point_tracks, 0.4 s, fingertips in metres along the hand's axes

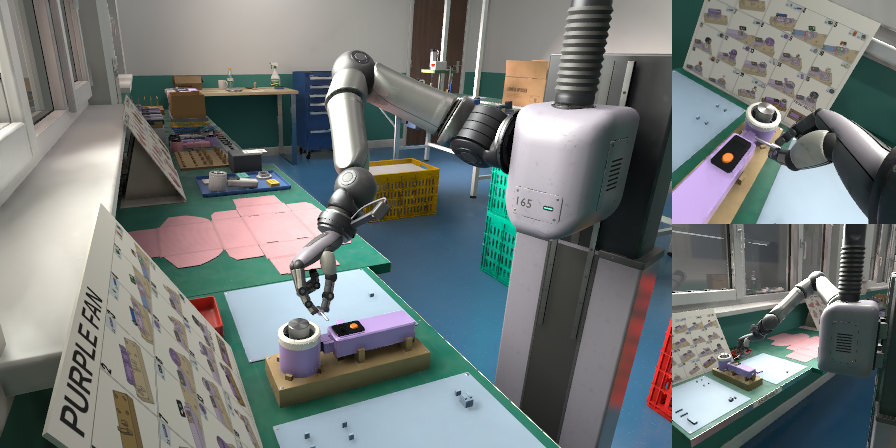R -25 123 706, 17 98 -11, -93 12 -35, 0, tips 13 32 104, 13 50 105, 5 38 54, -9 36 48. Base. Camera 448, 1 -94 -35
0: (306.0, 226.6, 0.719)
1: (324.9, 303.6, 0.710)
2: (312.4, 306.0, 0.703)
3 thumb: (0.013, 0.032, 0.104)
4 index: (0.013, 0.050, 0.105)
5 middle: (0.005, 0.038, 0.054)
6 ring: (-0.009, 0.036, 0.048)
base: (0.000, 0.000, 0.000)

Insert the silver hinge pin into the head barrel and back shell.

0: (298.6, 242.7, 0.730)
1: (317.3, 318.7, 0.721)
2: (304.5, 321.3, 0.713)
3 thumb: (0.013, 0.038, 0.102)
4 index: (0.014, 0.044, 0.103)
